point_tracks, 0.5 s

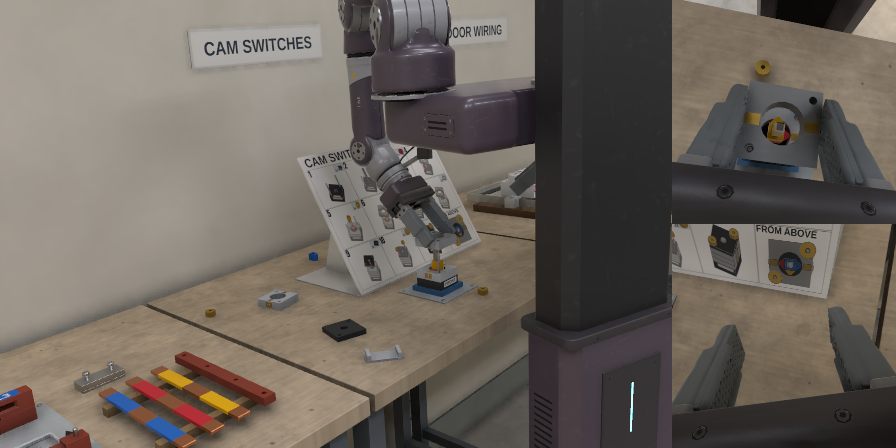R 400 -87 1449, -64 62 46, 38 -27 89, 66. L 193 20 1273, 56 77 -31, -70 24 -67, 55. Base. Camera 466, -8 -96 -25
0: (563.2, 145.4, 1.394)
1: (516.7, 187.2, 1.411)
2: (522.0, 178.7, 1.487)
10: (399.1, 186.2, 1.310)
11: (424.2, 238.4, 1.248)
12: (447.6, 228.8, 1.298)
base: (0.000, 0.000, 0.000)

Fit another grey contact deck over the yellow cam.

0: (563.2, 145.5, 1.394)
1: (516.7, 187.2, 1.411)
2: (522.0, 178.7, 1.487)
10: (399.5, 188.8, 1.311)
11: (426.2, 240.6, 1.252)
12: (446.6, 232.1, 1.296)
